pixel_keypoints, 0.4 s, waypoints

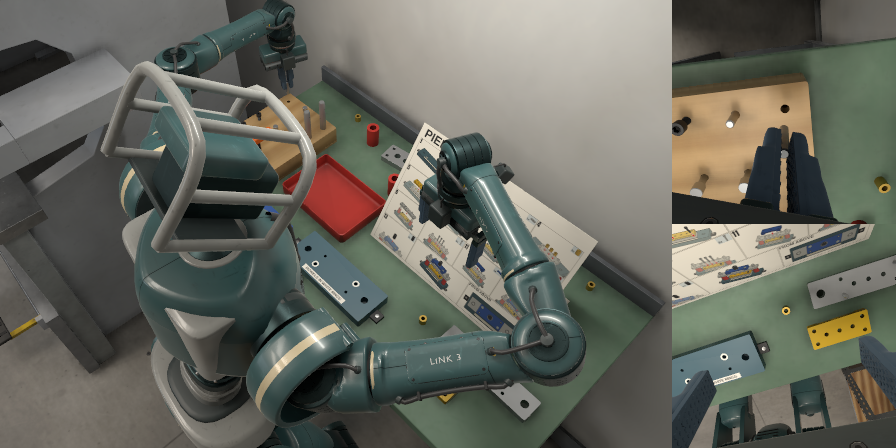R 197 25 1065, 2 60 80, 59 63 -49, 110. L -128 -368 1582, 3 59 81, 92 -32 21, 7. Base. Camera 1160, -2 -60 -80

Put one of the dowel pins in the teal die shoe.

R619454500 L451226438459285441452289442
